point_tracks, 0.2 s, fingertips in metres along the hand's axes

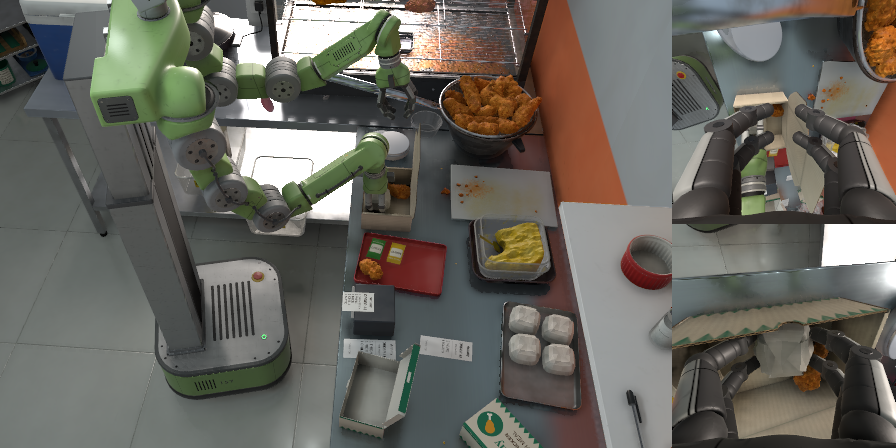R 123 -82 1824, 12 43 90, 12 -90 42, 57, tips 18 -37 147, 18 36 147, -18 36 147, -18 -36 146. L 181 -322 1766, 23 74 63, 96 -8 -25, 23, tips 18 19 146, 18 -19 147, -18 -19 146, -18 19 147. Base. Camera 1391, -1 -64 -77
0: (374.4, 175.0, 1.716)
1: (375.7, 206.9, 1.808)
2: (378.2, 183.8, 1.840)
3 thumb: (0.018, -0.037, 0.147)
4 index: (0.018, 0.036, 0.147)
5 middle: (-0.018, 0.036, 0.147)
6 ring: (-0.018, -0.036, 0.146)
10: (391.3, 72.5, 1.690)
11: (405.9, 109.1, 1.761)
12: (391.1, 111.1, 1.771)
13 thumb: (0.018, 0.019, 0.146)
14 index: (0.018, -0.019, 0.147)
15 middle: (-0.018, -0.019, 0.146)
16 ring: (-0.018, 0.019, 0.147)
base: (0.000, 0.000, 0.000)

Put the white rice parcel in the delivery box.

0: (374.2, 176.5, 1.721)
1: (375.6, 208.4, 1.812)
2: (378.0, 185.0, 1.845)
3 thumb: (0.018, -0.039, 0.147)
4 index: (0.018, 0.038, 0.147)
5 middle: (-0.018, 0.038, 0.147)
6 ring: (-0.018, -0.038, 0.146)
10: (391.3, 72.5, 1.690)
11: (405.9, 109.1, 1.761)
12: (391.0, 111.1, 1.771)
14 index: (0.018, -0.020, 0.146)
15 middle: (-0.018, -0.020, 0.146)
16 ring: (-0.018, 0.019, 0.146)
